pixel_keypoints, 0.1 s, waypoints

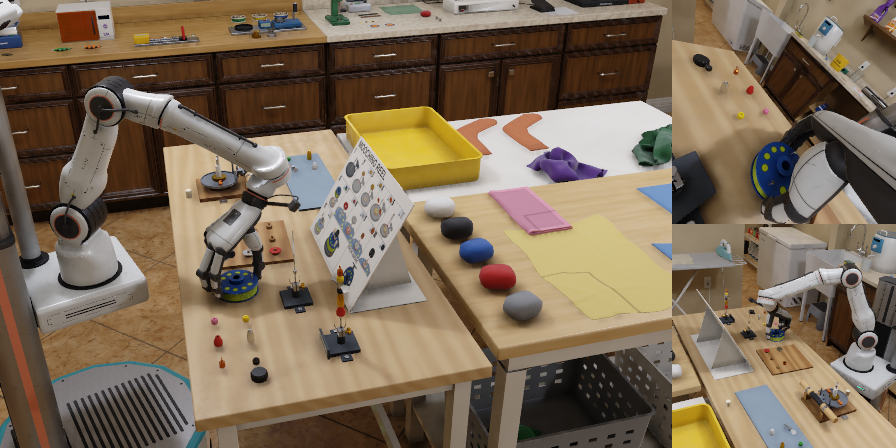R -242 139 1779, 2 88 48, -78 31 -54, 93, tips 22 9 177, 34 124 178, 9 123 177, -14 58 84, -30 58 76. Base. Camera 999, -2 -88 -48

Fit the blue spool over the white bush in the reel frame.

R395513498417567495383588500t501512500i499495500m500494499r499501497l500501497 B500500500
